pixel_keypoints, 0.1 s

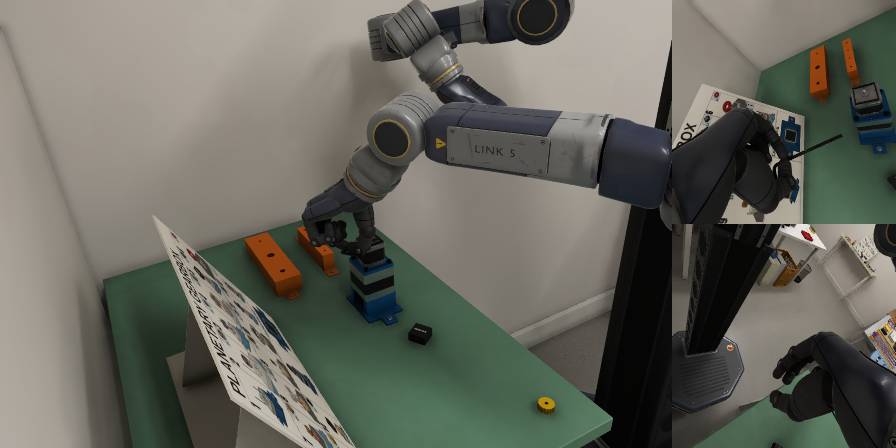R 242 -112 891, 9 88 47, 87 16 -46, 14, tips 15 32 124, 23 61 126, 6 61 125, -10 40 66, -22 39 60. L 13 43 764, 9 88 47, 80 22 -56, 0, tips 18 -37 106, 19 -52 108, 7 -44 67, -10 -41 59, -22 -41 54. Base. Camera 607, -9 -88 -47

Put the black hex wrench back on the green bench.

R652293489637400491661403489t500500500m500500500r500500500l500500500 L501428500t500497499i500503498m500500500r500500500l501501501 B505498483
